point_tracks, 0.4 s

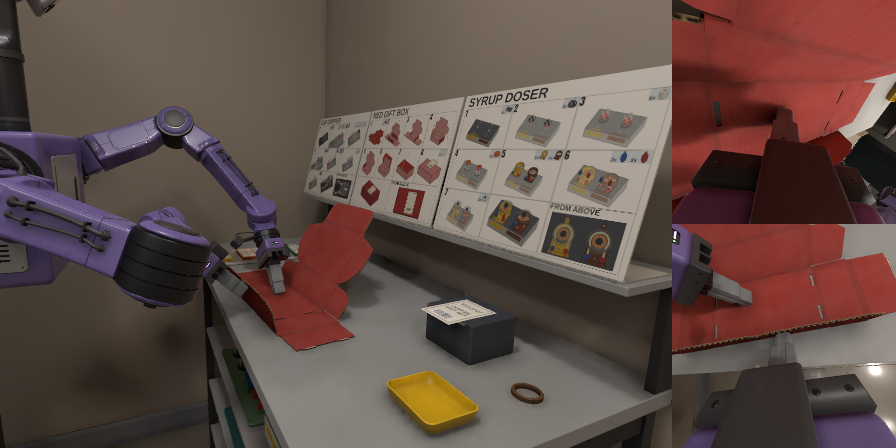R -213 143 898, 61 64 47, 49 17 -86, 0. L -145 165 1023, 26 91 -32, 42 -41 -81, 0. Base. Camera 1225, 2 -98 -18
0: (196.9, 255.2, 0.842)
1: (237.4, 286.4, 0.907)
2: (239.9, 289.1, 0.890)
10: (267.6, 244.3, 1.062)
11: (278.9, 287.3, 1.015)
12: (276.5, 289.5, 1.031)
base: (0.000, 0.000, 0.000)

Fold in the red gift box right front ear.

0: (200.9, 258.3, 0.792)
1: (231.6, 294.6, 0.868)
2: (235.1, 298.8, 0.852)
10: (267.9, 247.3, 1.063)
11: (278.5, 290.5, 1.017)
12: (276.1, 292.6, 1.033)
